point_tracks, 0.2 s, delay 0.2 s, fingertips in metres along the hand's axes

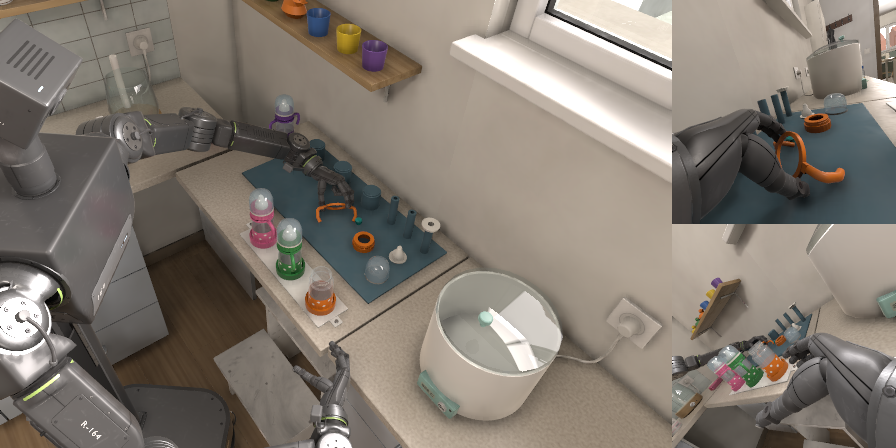R -40 272 1039, -61 -49 62, 79 -41 45, 76, tips 13 -5 105, 18 83 105, 3 84 105, -10 84 102, -24 84 88. L 0 -51 1429, 19 97 16, -91 11 41, 63, tips 13 0 105, 20 -76 105, 6 -75 105, -8 -34 56, -18 -33 50. Base. Camera 1028, 5 -69 -72
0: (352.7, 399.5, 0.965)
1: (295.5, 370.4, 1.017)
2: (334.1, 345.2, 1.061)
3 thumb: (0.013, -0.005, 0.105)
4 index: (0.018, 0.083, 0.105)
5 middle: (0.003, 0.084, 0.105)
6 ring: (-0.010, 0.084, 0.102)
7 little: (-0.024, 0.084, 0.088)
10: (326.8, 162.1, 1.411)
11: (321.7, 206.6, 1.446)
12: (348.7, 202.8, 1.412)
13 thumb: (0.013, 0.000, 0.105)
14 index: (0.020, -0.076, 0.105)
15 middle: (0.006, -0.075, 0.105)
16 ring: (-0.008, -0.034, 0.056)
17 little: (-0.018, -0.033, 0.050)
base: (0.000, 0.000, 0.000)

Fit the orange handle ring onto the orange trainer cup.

0: (352.8, 399.6, 0.965)
1: (295.7, 370.5, 1.017)
2: (334.2, 345.4, 1.061)
3 thumb: (0.013, -0.006, 0.105)
10: (326.7, 162.5, 1.411)
11: (325.5, 206.4, 1.442)
12: (345.1, 203.6, 1.417)
13 thumb: (0.013, -0.012, 0.105)
14 index: (0.019, -0.069, 0.105)
15 middle: (0.005, -0.068, 0.105)
16 ring: (-0.008, -0.034, 0.055)
17 little: (-0.018, -0.033, 0.049)
